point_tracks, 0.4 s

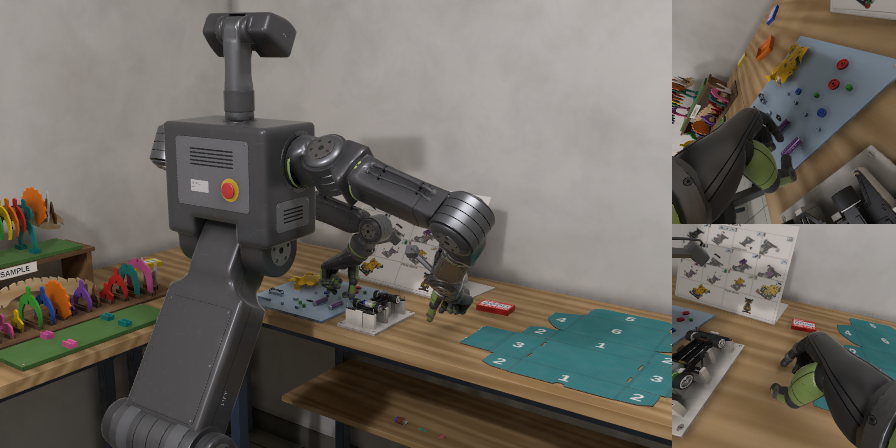R 235 207 1792, -27 73 62, 67 -32 67, 17, tips 15 24 124, 15 70 125, 7 44 74, -10 40 66, -21 39 60. L 7 188 1955, -13 99 10, 71 16 -68, 11, tips 17 -28 106, 17 -65 107, 6 -43 74, -10 -40 66, -22 -39 60. Base. Camera 664, 0 -97 -23
0: (455.0, 276.3, 1.718)
1: (431.2, 315.0, 1.780)
2: (440.5, 308.6, 1.805)
3: (0.015, 0.024, 0.124)
4: (0.015, 0.070, 0.125)
5: (0.007, 0.044, 0.074)
6: (-0.010, 0.040, 0.066)
7: (-0.021, 0.039, 0.060)
10: (343.7, 250.4, 1.943)
11: (342.0, 298.3, 1.945)
12: (333.3, 295.5, 1.966)
13: (0.017, -0.028, 0.106)
14: (0.017, -0.065, 0.107)
15: (0.006, -0.043, 0.074)
16: (-0.010, -0.040, 0.066)
17: (-0.022, -0.039, 0.060)
base: (0.000, 0.000, 0.000)

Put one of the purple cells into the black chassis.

0: (454.9, 276.3, 1.718)
1: (431.1, 315.0, 1.780)
2: (440.4, 308.6, 1.805)
5: (0.006, 0.043, 0.073)
7: (-0.021, 0.039, 0.059)
10: (339.1, 254.5, 1.953)
11: (337.7, 302.2, 1.952)
12: (328.1, 299.7, 1.970)
13: (0.017, -0.028, 0.107)
15: (0.007, -0.044, 0.074)
16: (-0.010, -0.040, 0.065)
17: (-0.021, -0.040, 0.059)
